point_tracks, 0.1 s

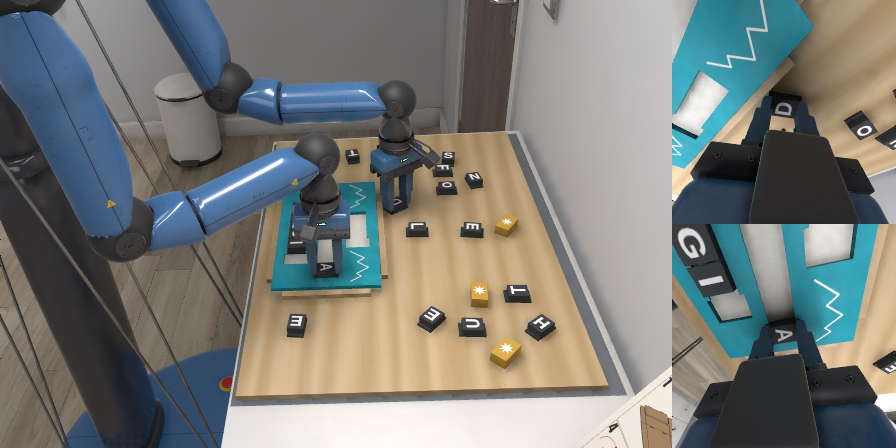R -18 73 1179, 6 81 58, 100 -4 -5, 33. L 124 -50 1344, 6 80 60, 84 -37 41, 33. Base. Camera 1590, -6 -80 -60
0: (320.3, 208.5, 1.109)
1: (310.2, 264.1, 1.180)
2: (339.7, 263.1, 1.177)
10: (395.4, 148.0, 1.272)
11: (405.8, 194.2, 1.355)
12: (385.1, 203.2, 1.334)
base: (0.000, 0.000, 0.000)

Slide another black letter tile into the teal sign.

0: (321.0, 208.4, 1.115)
1: (312.9, 262.9, 1.187)
2: (338.2, 262.1, 1.185)
10: (395.9, 148.1, 1.273)
11: (404.7, 195.0, 1.354)
12: (387.1, 202.7, 1.336)
